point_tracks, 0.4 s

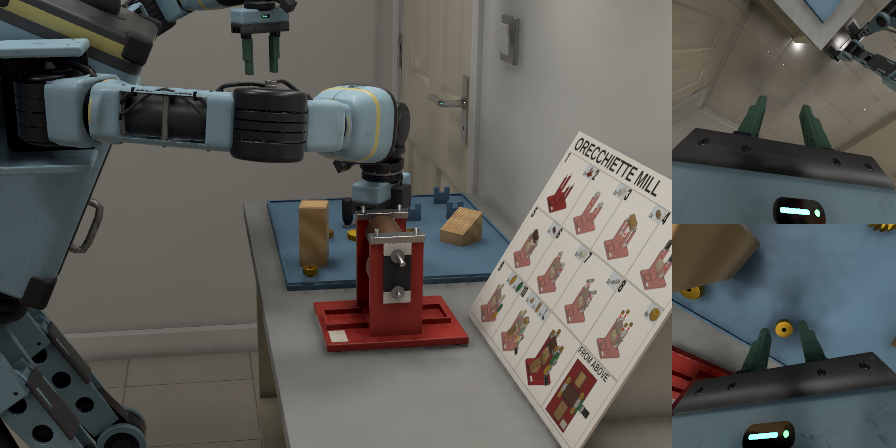R 72 44 1640, 0 96 28, 51 -24 82, 39. L -153 -321 2108, 1 96 29, -83 17 -53, 47. Base. Camera 543, -1 -96 -28
0: (380.8, 177.6, 1.606)
1: (371.4, 255.5, 1.616)
2: (388.8, 245.8, 1.664)
10: (258.8, 7.5, 2.074)
11: (246.3, 68.3, 2.091)
12: (274.6, 65.5, 2.126)
base: (0.000, 0.000, 0.000)

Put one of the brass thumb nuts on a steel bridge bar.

0: (380.0, 185.7, 1.610)
1: (371.0, 263.3, 1.619)
2: (388.4, 253.2, 1.668)
10: (258.8, 7.5, 2.074)
11: (246.3, 68.2, 2.091)
12: (274.6, 65.4, 2.126)
